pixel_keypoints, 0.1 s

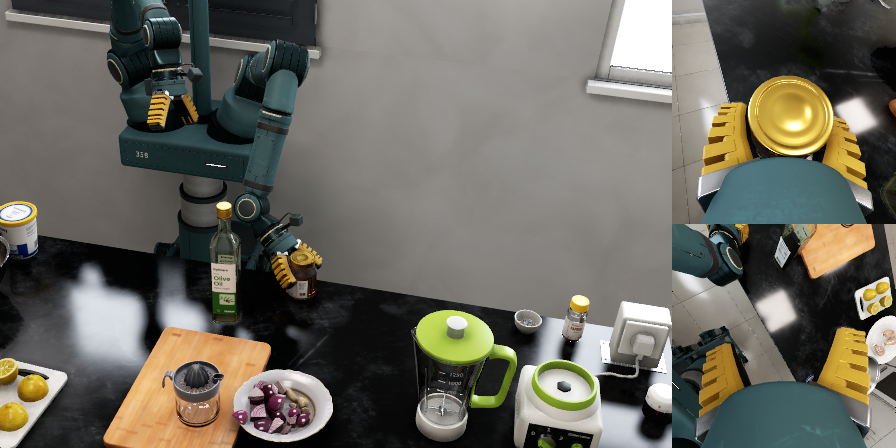R -355 -217 1899, 10 98 17, -47 20 -86, 81. L -74 115 1983, 61 79 -9, -62 41 -67, 65. Camera 1245, 5 -83 -55

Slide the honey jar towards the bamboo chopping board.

R331269500352348499325355502 L435511500456584502477562498
